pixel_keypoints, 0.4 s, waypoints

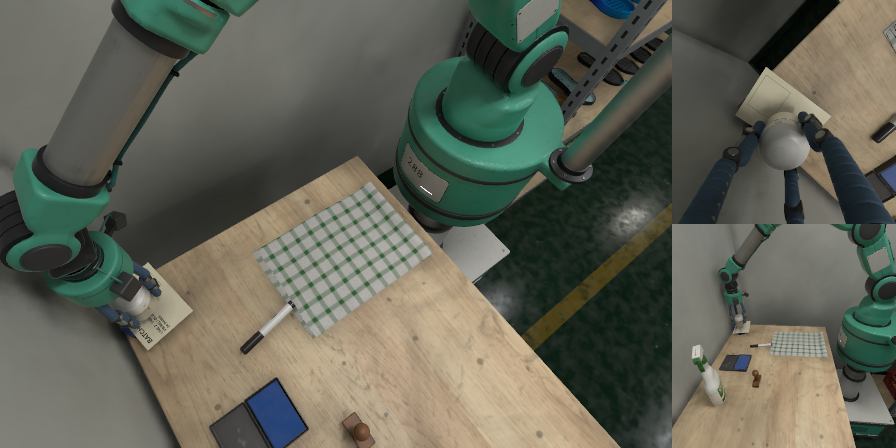R -370 145 742, -5 47 88, 81 -50 31, 60. Camera 822, 5 -46 -88

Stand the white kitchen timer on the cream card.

R273580516283628517318597512
